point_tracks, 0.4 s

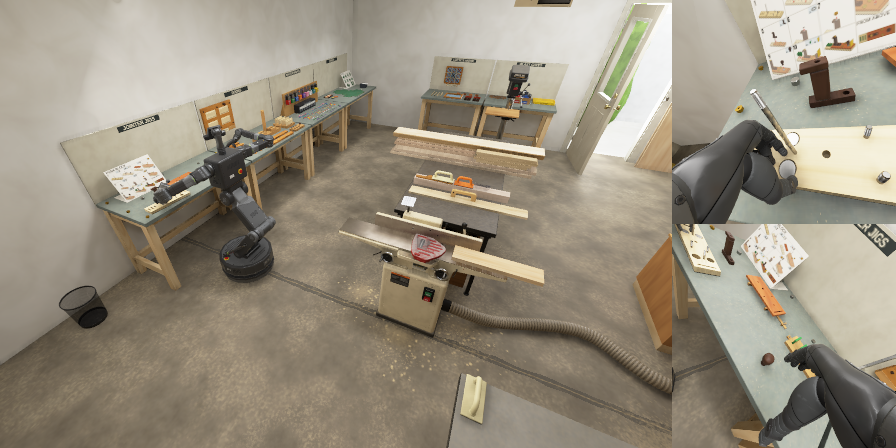R -1030 -716 3039, 1 81 59, -100 2 -2, 96, tips 15 -12 123, 21 106 124, 4 106 125, -13 107 122, -28 104 102. L -1485 -186 2623, 2 63 78, 100 2 -3, 19, tips 14 -23 124, 15 -71 125, 7 -43 72, -10 -40 62, -22 -40 56. Base. Camera 2289, -1 -80 -59
0: (228.9, 139.4, 2.968)
1: (237.4, 150.9, 3.040)
2: (225.6, 151.1, 3.038)
3: (0.015, -0.012, 0.123)
4: (0.021, 0.106, 0.124)
5: (0.004, 0.106, 0.125)
6: (-0.013, 0.107, 0.122)
7: (-0.028, 0.104, 0.102)
10: (155.5, 191.4, 2.529)
11: (164.4, 201.4, 2.622)
12: (160.0, 201.3, 2.623)
13: (0.014, -0.023, 0.124)
14: (0.015, -0.071, 0.125)
15: (0.007, -0.043, 0.072)
16: (-0.010, -0.040, 0.062)
17: (-0.022, -0.040, 0.056)
base: (0.000, 0.000, 0.000)

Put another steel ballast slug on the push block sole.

0: (228.9, 139.4, 2.967)
1: (237.4, 150.9, 3.040)
2: (225.6, 151.1, 3.038)
10: (155.1, 190.5, 2.524)
11: (164.0, 200.5, 2.617)
12: (159.5, 200.4, 2.618)
13: (0.015, -0.023, 0.124)
15: (0.007, -0.043, 0.073)
16: (-0.010, -0.040, 0.065)
17: (-0.022, -0.040, 0.058)
